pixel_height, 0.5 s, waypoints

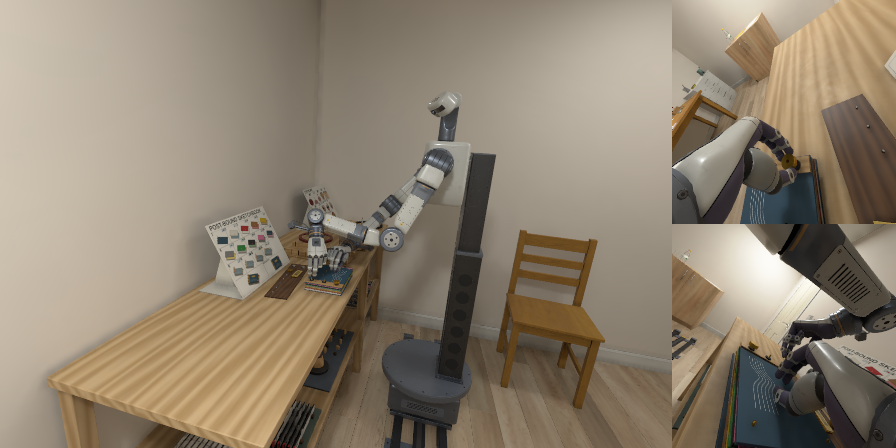R 26 540 1330, -32 74 -58, -36 -67 -65, 9, tips 16 37 122, 24 61 125, 7 61 125, -10 40 66, -21 39 59. L -68 516 1229, 0 100 -1, -12 0 99, 16, tips 14 -29 125, 23 -61 126, 6 -59 125, -11 -43 56, -22 -41 51. Base. Camera 590, 1 25 97, 100 -5 0

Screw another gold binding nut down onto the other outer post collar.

R334271036502501499533t498467503i500500500m500500500r500500500l500500500 L310275060500500500485t501485496i498510497m500506497r500500500l501500500 B500500500
